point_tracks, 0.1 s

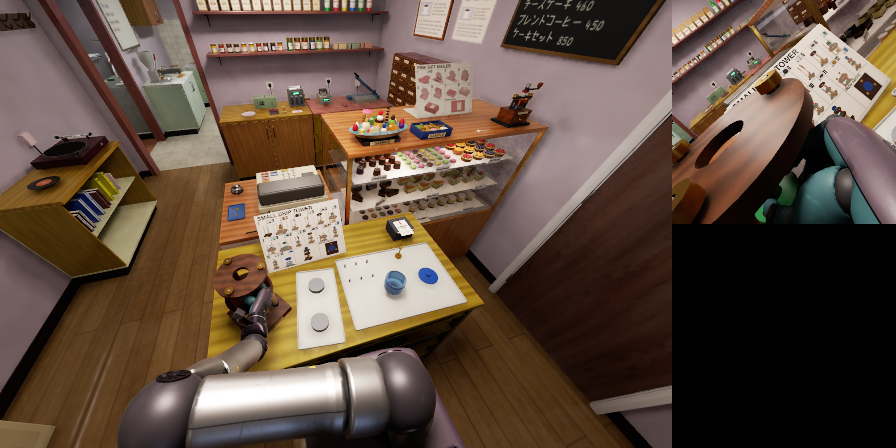R -320 232 825, -73 -24 64, 64 -56 53, 14, tips 15 26 124, 15 68 125, 7 43 73, -10 40 65, -21 39 58. Base. Camera 978, 0 -72 -70
0: (265.5, 301.1, 0.748)
1: (244.0, 289.3, 0.816)
2: (251.9, 282.7, 0.834)
3: (0.015, 0.026, 0.124)
4: (0.015, 0.068, 0.125)
5: (0.007, 0.043, 0.073)
6: (-0.010, 0.040, 0.065)
7: (-0.021, 0.039, 0.058)
base: (0.000, 0.000, 0.000)

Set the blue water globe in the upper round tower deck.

0: (269.6, 304.8, 0.737)
1: (247.5, 292.6, 0.804)
2: (255.4, 285.8, 0.822)
4: (0.015, 0.067, 0.125)
5: (0.006, 0.044, 0.074)
6: (-0.010, 0.040, 0.066)
7: (-0.021, 0.039, 0.059)
